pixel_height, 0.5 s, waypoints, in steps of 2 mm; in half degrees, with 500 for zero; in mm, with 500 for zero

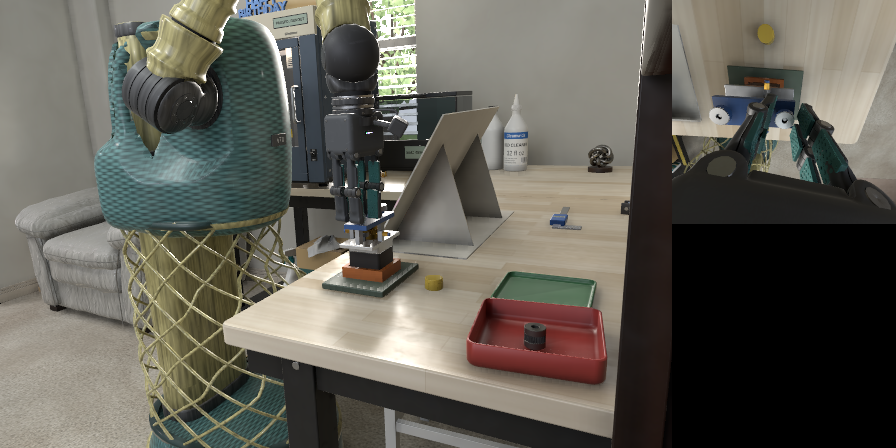R 26 162 782, 0 100 0, -69 0 -73, 30. Camera 1054, -1 23 97, 100 6 0

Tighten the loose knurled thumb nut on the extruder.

R356201451500449500500
